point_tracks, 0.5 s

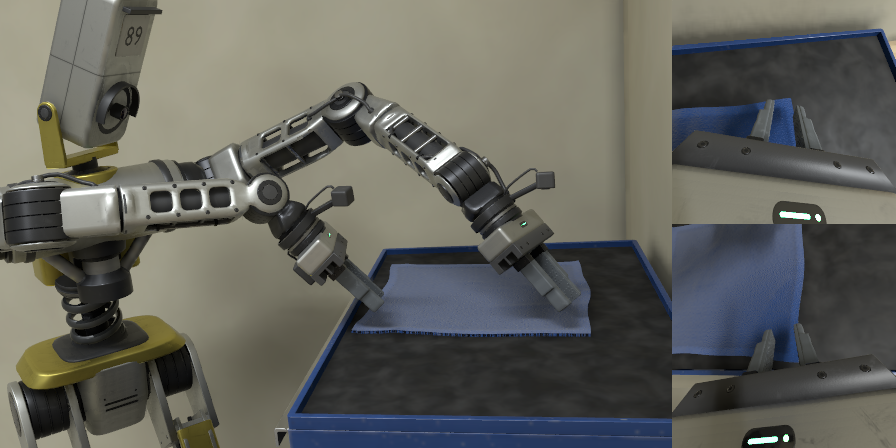R 53 103 1103, 74 67 12, -6 23 -97, 28. L 303 96 1035, 61 76 -22, -58 24 -78, 28. Camera 1364, -10 -97 -23
0: (309.6, 239.8, 1.089)
1: (372.6, 290.6, 1.126)
2: (372.3, 301.7, 1.079)
10: (504.0, 226.5, 1.062)
11: (557.1, 300.9, 1.016)
12: (570.0, 289.6, 1.054)

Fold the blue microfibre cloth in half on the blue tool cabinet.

0: (309.1, 256.1, 1.097)
1: (372.1, 306.2, 1.133)
2: (371.2, 317.9, 1.086)
10: (502.0, 243.1, 1.068)
11: (554.2, 318.1, 1.022)
12: (567.7, 306.3, 1.058)
